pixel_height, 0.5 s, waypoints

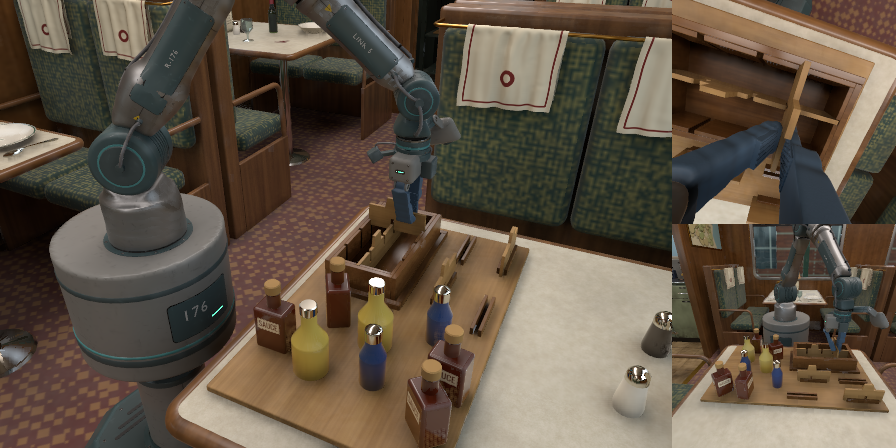R 138 531 947, 0 100 1, 46 -1 89, 5. Base. Camera 619, -1 50 87, 100 1 0

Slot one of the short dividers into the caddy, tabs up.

R407222074500500500495 B500500500
